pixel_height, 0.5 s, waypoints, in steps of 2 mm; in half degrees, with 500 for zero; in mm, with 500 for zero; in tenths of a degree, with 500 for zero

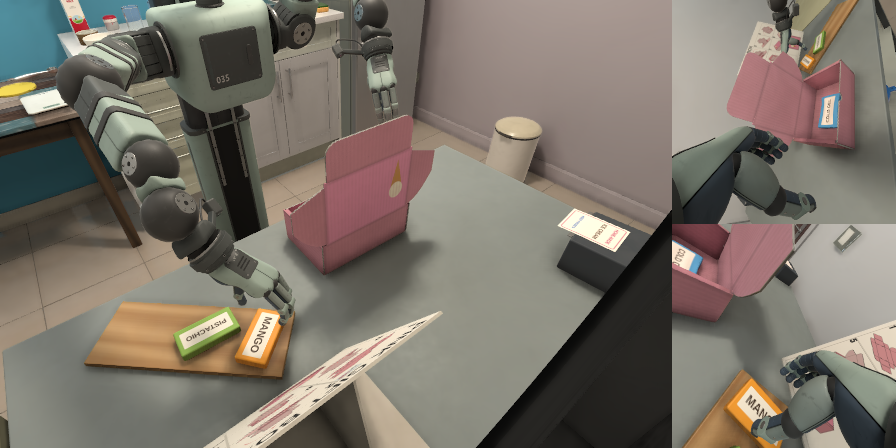R -126 481 373, 0 100 1, 97 0 -24, 62, tips 13 2 105, 17 77 105, 3 76 106, -11 78 102. L 90 359 782, 19 98 0, -2 1 100, 60, tips 12 -3 104, 18 -76 105, 4 -76 105, -11 -76 102. Base. Camera 1379, -2 65 76, 100 3 0

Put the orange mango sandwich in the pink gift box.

R264317430500496500498t500503500i500499500m500500500r500500500 L381114510500500500501t500500500i500500500m500500500r500500500 B500500500
